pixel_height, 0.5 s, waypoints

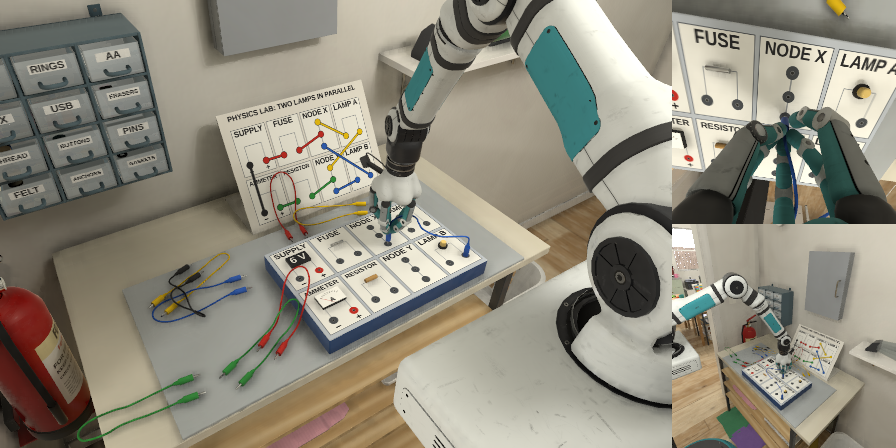R 129 701 857, -5 100 1, 97 5 -22, 2, tips 0 -8 147, 23 -8 146, 7 7 147, -6 7 147, -12 -4 148. Base. Camera 811, 1 63 77, 100 -1 0

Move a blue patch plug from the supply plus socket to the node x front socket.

R389226104500500500498t500503499i500500500m496498498r502498499l507503496 B500500500
